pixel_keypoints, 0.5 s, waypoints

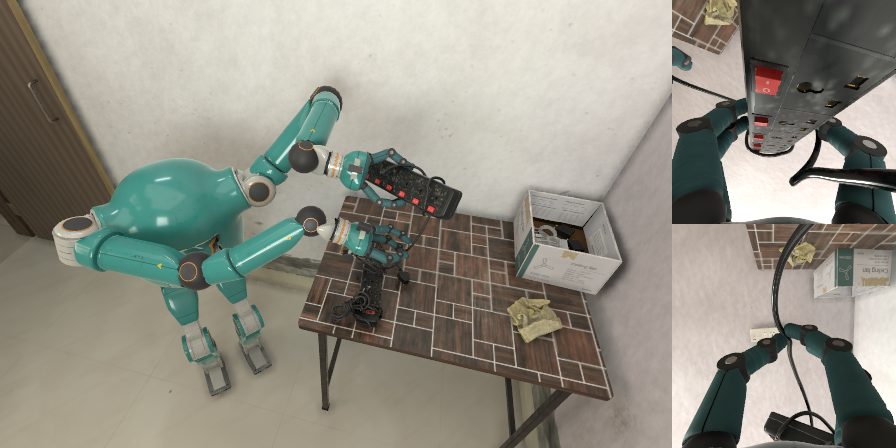R 161 70 880, 94 32 14, 13 -68 72, 7, tips 0 -4 144, 12 8 147, -12 33 147. L 155 -96 840, 97 24 5, 24 -97 -9, 63, tips 0 38 145, 12 -41 146, -12 -44 147. Camera 972, 0 -73 -68

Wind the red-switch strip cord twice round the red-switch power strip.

R520524496566552499566542493t500516491i500483492m500499500 L539437533593425516586467530t500470492i500525495m500528496
